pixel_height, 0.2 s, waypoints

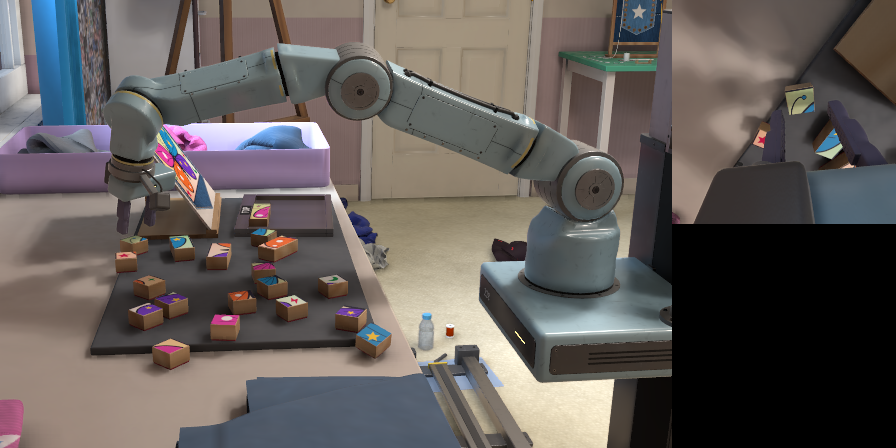R -327 417 1336, -19 97 15, 61 0 80, 44. Camera 482, 0 30 96, 100 -1 0

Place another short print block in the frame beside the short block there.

R124226060500500500500
